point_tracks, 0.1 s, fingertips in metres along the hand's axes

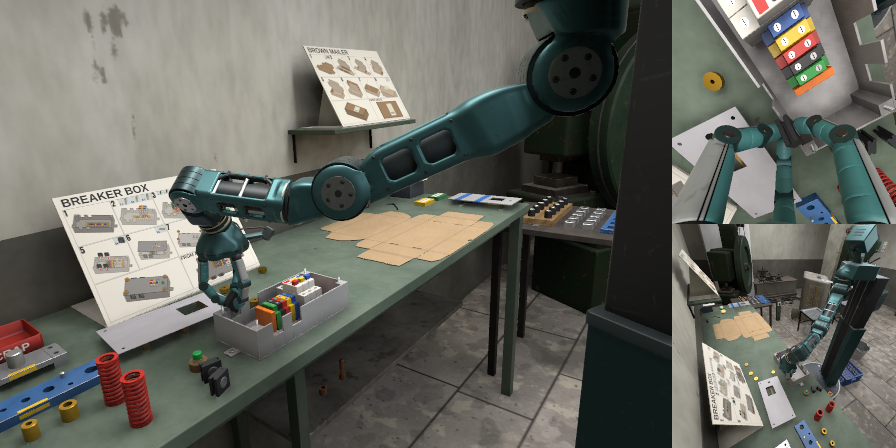R -207 149 880, 11 97 21, -19 23 -95, 11, tips 0 -10 147, 18 10 152, -9 5 148. Base. Camera 433, -6 -96 -27
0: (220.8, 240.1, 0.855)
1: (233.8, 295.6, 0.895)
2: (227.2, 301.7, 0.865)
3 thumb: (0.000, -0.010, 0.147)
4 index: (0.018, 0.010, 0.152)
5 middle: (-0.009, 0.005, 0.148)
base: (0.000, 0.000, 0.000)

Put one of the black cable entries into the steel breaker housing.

0: (222.2, 245.8, 0.858)
1: (234.6, 301.9, 0.893)
2: (230.3, 306.1, 0.873)
3 thumb: (0.000, -0.010, 0.148)
4 index: (0.003, 0.002, 0.145)
5 middle: (-0.003, 0.002, 0.145)
